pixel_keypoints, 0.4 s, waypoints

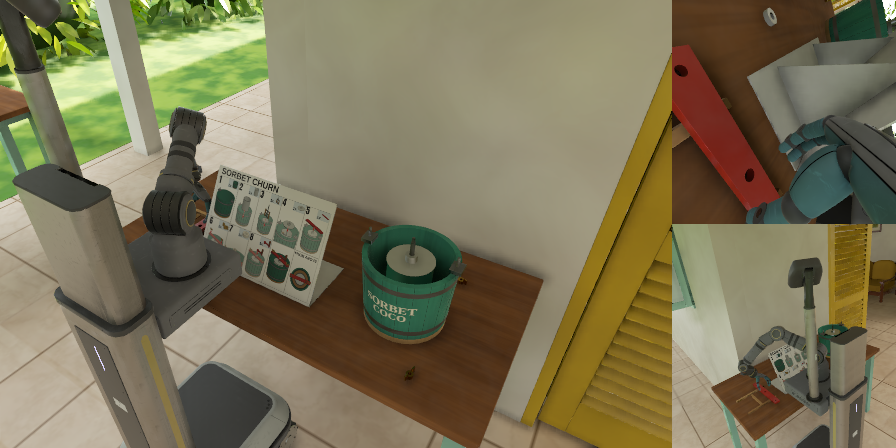R -458 -28 1595, -28 91 32, 83 39 -39, 61, tips 12 2 105, 18 76 106, 3 76 105. Base. Camera 1700, 1 -81 -59

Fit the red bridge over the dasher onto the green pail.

R371445508356488506372501509t500504500i500496500m500495500 B500500500
